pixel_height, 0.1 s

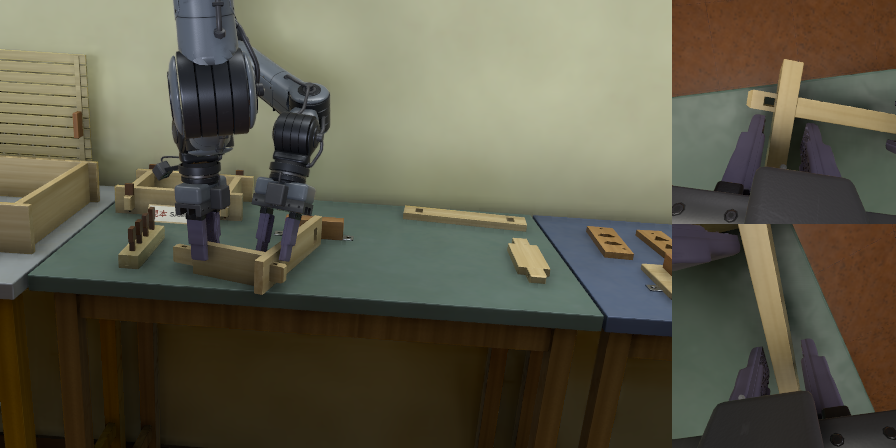R -201 437 1139, 7 100 -3, -34 0 -94, 32. L -83 431 1127, -14 93 -34, -94 -1 34, 34. Base. Camera 484, 2 31 95, 100 -6 0

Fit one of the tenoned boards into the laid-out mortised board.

R204248047500500500505 L273251053500500500500 B500500500
